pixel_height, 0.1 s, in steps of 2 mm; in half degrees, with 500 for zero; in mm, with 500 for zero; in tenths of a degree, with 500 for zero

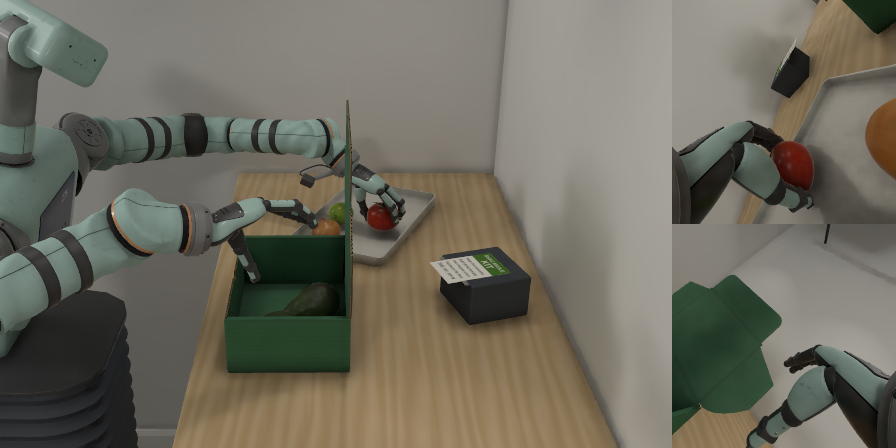R -70 507 991, 58 76 27, 69 -64 33, 81, tips 13 -10 103, 18 89 104, 3 90 105. L 94 728 1556, 32 94 7, -79 23 57, 57, tips 13 -3 105, 18 -73 106, 3 -72 105. Base. Camera 1627, 0 43 90, 100 0 0

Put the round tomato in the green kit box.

R279247560t500500500i500500500m500500500 L377202466499499501484t501488500i500509500m500505499 B500500500
